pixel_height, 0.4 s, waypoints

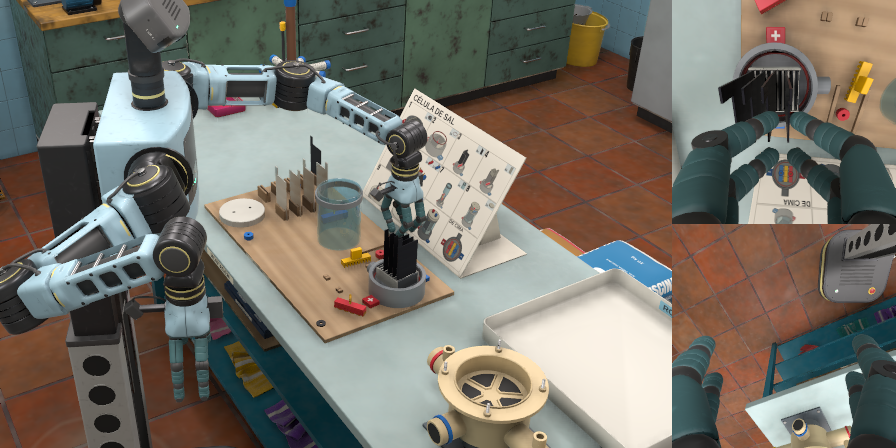R -223 930 1062, 0 100 0, -10 0 100, 112, tips 19 -66 131, 19 66 131, -19 66 131, -19 -66 131. L 150 1072 1686, 0 100 1, -60 -1 80, 9, tips 19 13 131, 19 -12 131, -19 -12 131, -19 11 131. Base. Camera 1248, 0 53 85, 100 0 0

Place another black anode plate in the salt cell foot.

R192362318t500500500i500500500m500500500r500500500 L401226176500500500510t500504500i500495500m500495500r500505500 B500500500
